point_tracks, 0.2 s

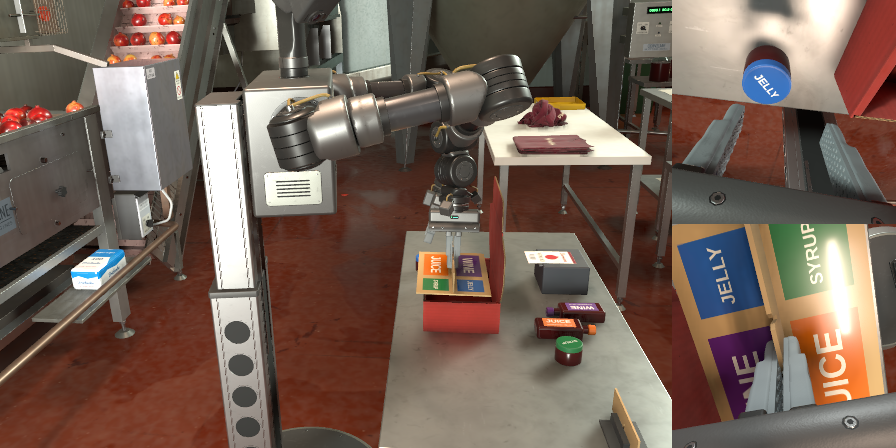R 265 87 1400, 0 99 14, -99 -2 15, 2. L 249 29 1650, -29 92 27, -17 23 -96, 64. Base. Camera 705, -4 -94 -34
0: (453.2, 208.9, 1.383)
1: (456.7, 261.6, 1.398)
2: (446.7, 261.3, 1.402)
10: (443.3, 192.2, 1.617)
11: (427.6, 238.0, 1.609)
12: (428.5, 230.2, 1.690)
base: (0.000, 0.000, 0.000)

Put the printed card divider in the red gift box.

0: (455.2, 204.5, 1.423)
1: (458.5, 255.7, 1.438)
2: (449.6, 255.5, 1.441)
10: (445.9, 199.4, 1.641)
11: (433.9, 245.5, 1.631)
12: (425.5, 235.2, 1.711)
